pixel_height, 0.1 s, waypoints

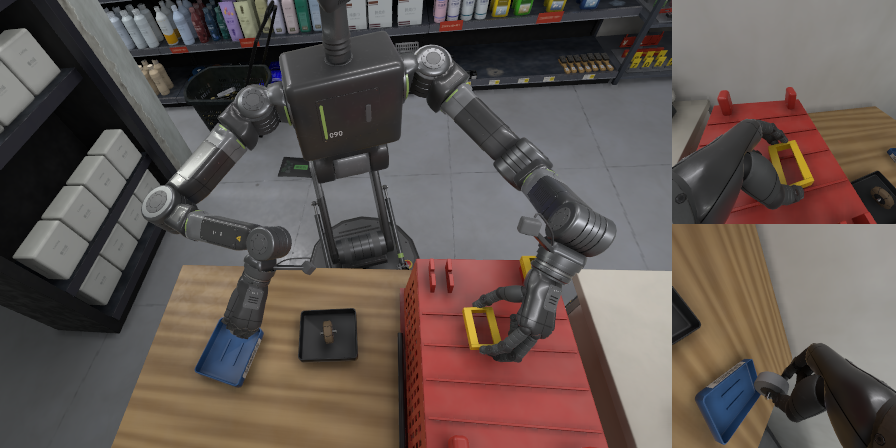R -310 733 271, -60 80 -3, 3 -1 -100, 5, tips 15 32 124, 16 61 125, 6 44 64, -10 42 57, -21 41 51. L 187 632 212, -64 77 1, 2 0 100, 65, tips 16 -8 125, 24 -88 125, 5 -88 125, -11 -43 56, -22 -42 51. Base. Camera 908, -10 80 59, 99 13 0

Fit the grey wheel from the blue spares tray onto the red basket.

R263312219499472500495t506540478i509459475m500501499r500500500l500500500 L484326277500500500485t504451486i499526497m499525495r501501500l500500500 B501500500
